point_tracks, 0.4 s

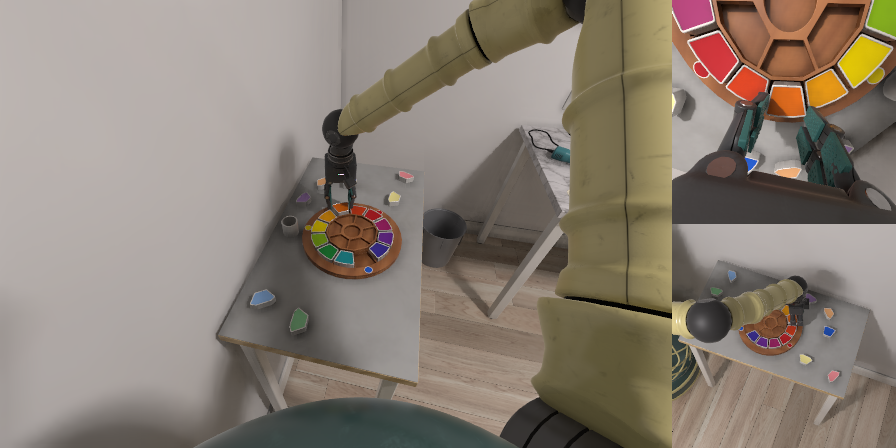R 12 -73 866, 0 64 77, -100 3 -2, 48. Base. Camera 609, 0 -71 -70
0: (339.4, 165.6, 0.773)
1: (350.7, 197.6, 0.866)
2: (327.4, 198.2, 0.865)
base: (0.000, 0.000, 0.000)

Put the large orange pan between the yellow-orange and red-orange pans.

0: (339.3, 168.3, 0.778)
1: (349.3, 199.9, 0.871)
2: (328.7, 200.5, 0.870)
